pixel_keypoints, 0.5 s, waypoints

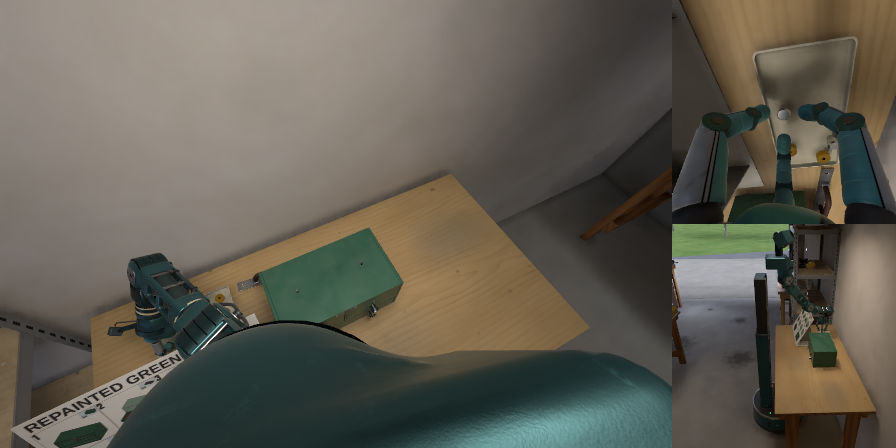R -405 280 803, 0 54 84, 21 -82 53, 39, tips 0 -28 153, 24 14 152, -24 14 153. Base. Head -26 57. Camera 876, 0 -54 -84

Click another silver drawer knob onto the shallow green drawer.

R327643527346672530352650517t500511500i492495501m509495500 B500500500
